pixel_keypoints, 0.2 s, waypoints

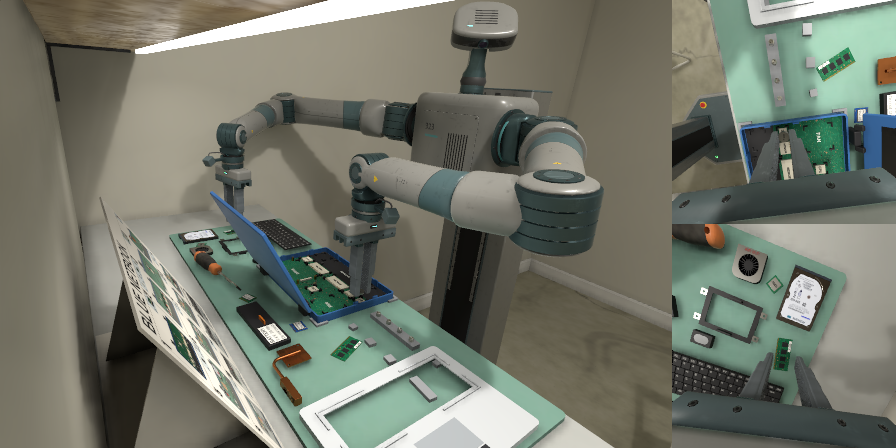R -318 -13 1205, -5 94 33, -72 -27 64, 40. L 53 140 840, -6 94 34, -83 14 -54, 18. Base. Camera 462, 6 -94 -34

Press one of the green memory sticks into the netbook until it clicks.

R397437499 L528518500519596506527593494 B500500500
